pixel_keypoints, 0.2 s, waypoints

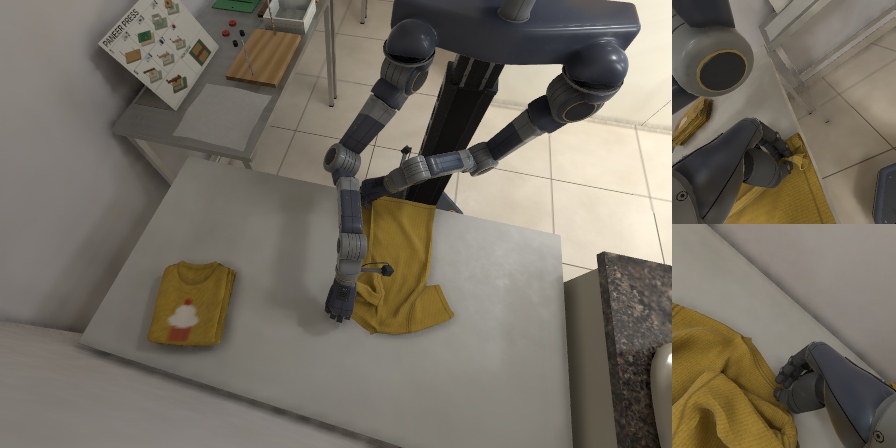R 32 253 909, 2 46 89, -25 86 -44, 4, tips 15 37 124, 21 56 125, 4 56 125, -13 57 122, -28 59 109. L 122 -88 1066, 3 44 90, 98 14 -10, 0, tips 15 -42 123, 22 -56 125, 4 -56 124, -12 -51 121, -28 -53 109. Base. Camera 943, -3 -44 -90

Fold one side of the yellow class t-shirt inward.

R508617499510623501507639497t500500500m500500500r500501500l500500500 L537431500t502490496i499507497m500502499r500500500l500500500 B500500500
